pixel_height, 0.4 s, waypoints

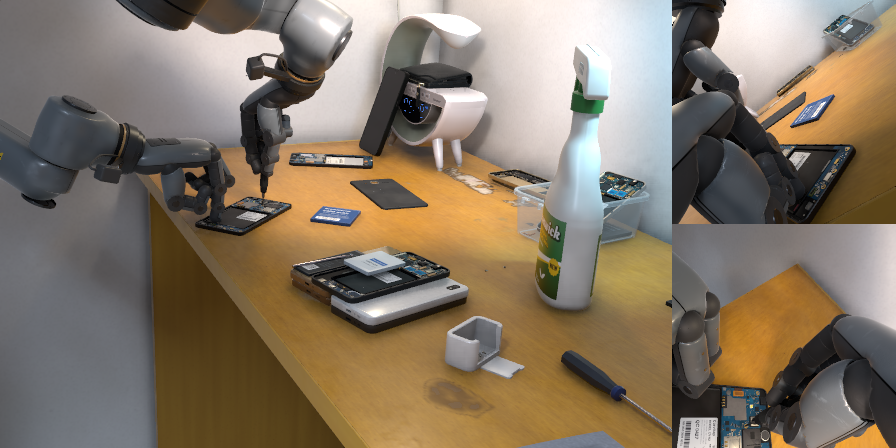R -88 314 1159, 1 100 0, -56 1 83, 0, tips 17 39 122, 24 53 124, 6 56 125, -14 43 56. L -142 361 1089, 43 88 22, -77 48 -41, 0, tips 23 -44 81, 23 -38 119, 6 -44 75, -13 -40 67. Base. Camera 377, 1 32 95, 100 -4 0

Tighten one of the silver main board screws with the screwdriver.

R266165060502595501500t502523490i500491496m500485492r500500500 L217215009500500501500t500500499i500505498m500500501r500500500 B500500500
